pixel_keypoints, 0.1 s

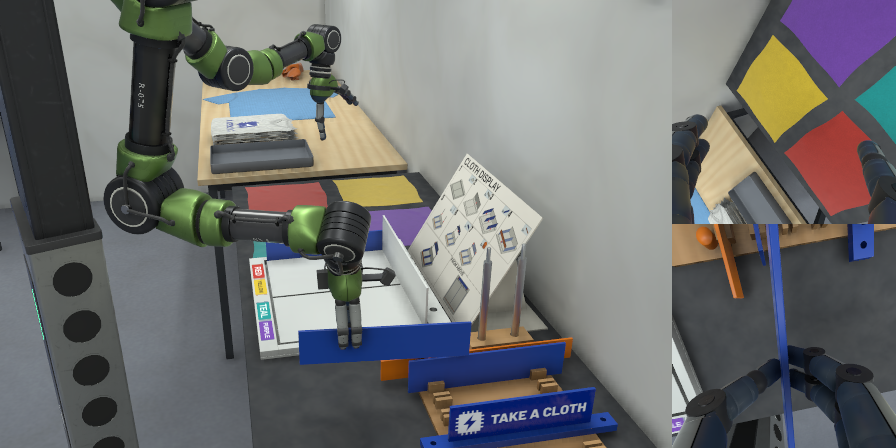R 22 199 1155, 7 94 34, 8 33 -94, 0, tips 0 -9 144, 12 7 147, -12 7 146. L 4 -307 1917, 35 63 69, -57 73 -38, 126, tips 0 75 145, 12 -74 147, -12 -74 147. Base. Camera 795, -2 -91 -41

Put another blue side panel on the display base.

R492570512496659511497667511t500522488i500482490m500482491 B500500500
